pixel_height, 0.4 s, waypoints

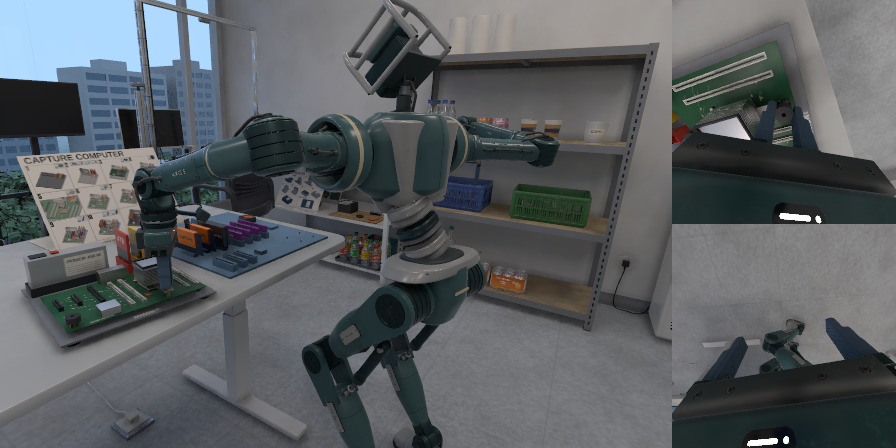R 475 245 1465, -1 100 0, 91 2 -40, 110. L -350 352 754, 0 100 0, 29 0 -96, 22. Base. Camera 413, 1 28 96, 100 -3 0

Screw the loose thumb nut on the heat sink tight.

R458180167 L165279061500569501478 B500500500
